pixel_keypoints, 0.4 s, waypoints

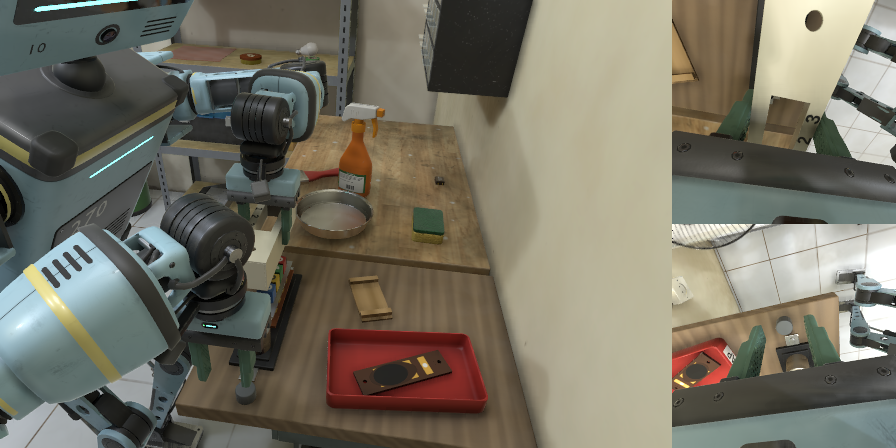R -139 186 551, -5 84 54, -99 -11 8, 44. L -122 17 765, -5 83 55, -99 -12 8, 58. Base. Camera 563, 4 -84 -55

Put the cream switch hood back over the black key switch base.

R380613499414724500365714500 L427460418410553424451559424
